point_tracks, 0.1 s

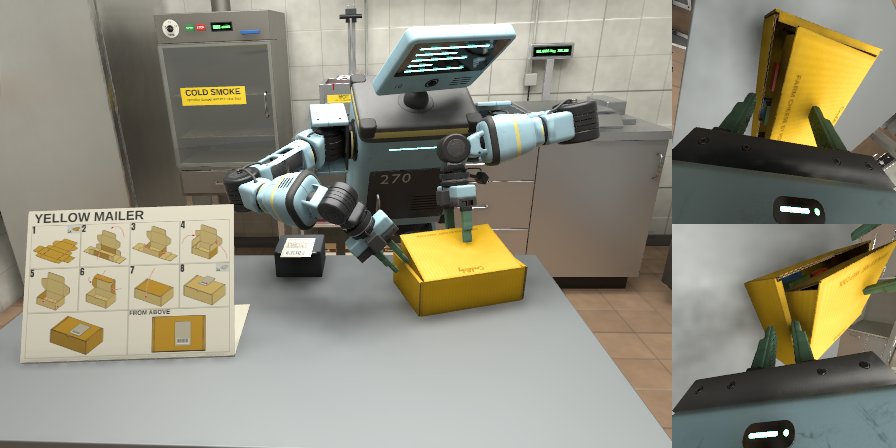R 144 88 1099, 67 64 38, 72 -69 -12, 22. L 298 28 1158, 9 99 10, 22 7 -97, 73. Base. Camera 583, -4 -93 -37
0: (363.7, 228.4, 1.054)
1: (390.8, 267.5, 1.102)
2: (404.0, 255.3, 1.097)
10: (454.4, 185.0, 1.147)
11: (467.1, 236.3, 1.113)
12: (449.1, 232.6, 1.204)
base: (0.000, 0.000, 0.000)

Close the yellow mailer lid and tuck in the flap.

0: (364.1, 231.7, 1.054)
1: (390.6, 270.8, 1.103)
2: (403.7, 259.2, 1.098)
10: (455.7, 197.1, 1.148)
11: (465.5, 249.9, 1.128)
12: (448.2, 241.3, 1.217)
